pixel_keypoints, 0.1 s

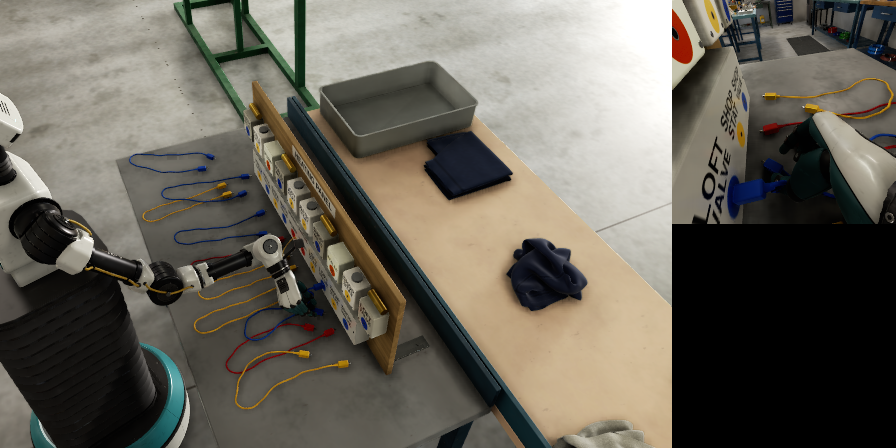R -66 245 1802, 63 55 56, -1 72 -69, 15, tips 12 26 124, 15 68 126, 6 44 74, -9 40 66, -21 40 59. Base. Camera 1506, 4 -69 -72

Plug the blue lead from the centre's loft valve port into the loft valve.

R448592499479612499478629495t505499500i500500500m500500500r500500500l500500500
